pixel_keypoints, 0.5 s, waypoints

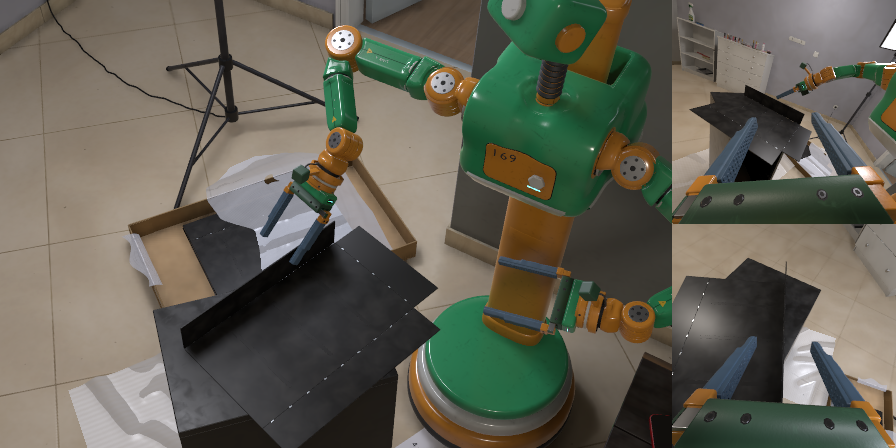R -104 39 1741, -53 82 24, -65 -57 50, 80. L 274 106 1542, -91 -22 35, 33 -90 27, 80. Camera 2093, 0 -66 -75

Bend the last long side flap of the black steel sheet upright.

R483440487465541489434494489 L729603530657560515657646526
